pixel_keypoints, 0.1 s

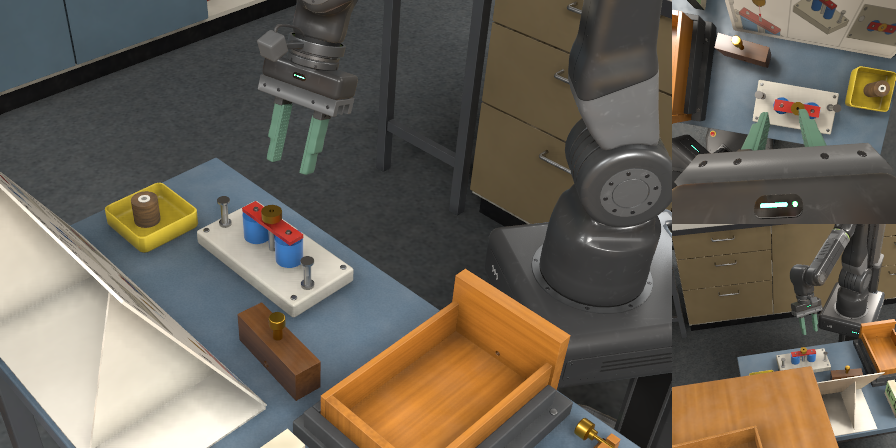R -56 -84 1093, -22 91 34, -84 -35 40, 40. Camera 1641, 1 -78 -62

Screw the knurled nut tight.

R493245505484396488445373489
